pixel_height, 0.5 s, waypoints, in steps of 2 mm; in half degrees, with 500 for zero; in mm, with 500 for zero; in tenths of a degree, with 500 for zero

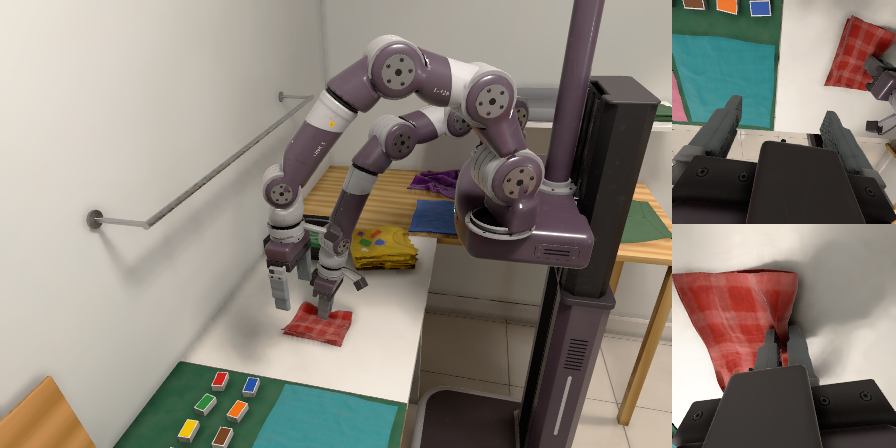R -68 789 979, -17 98 0, 34 6 94, 13. L -110 554 764, 1 100 1, 36 -1 93, 90. Base. Camera 1565, -2 48 88, 100 5 0

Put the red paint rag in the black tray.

R323312387501500501494 L293288505500500500500 B500500500
